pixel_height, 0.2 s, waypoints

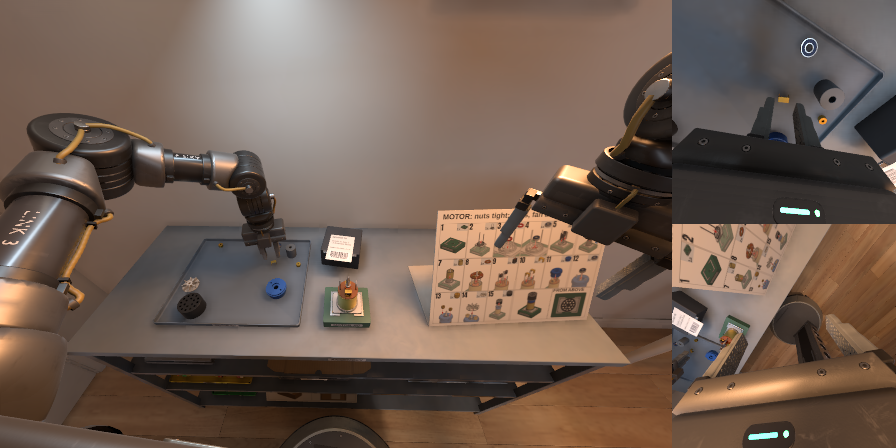R 299 249 195, 0 100 0, 70 0 -71, 110. L -200 537 449, 0 100 0, 98 0 22, 28. Base. Camera 589, 0 67 74, 100 0 0

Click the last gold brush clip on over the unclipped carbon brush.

R549260340 L270253051500496500500
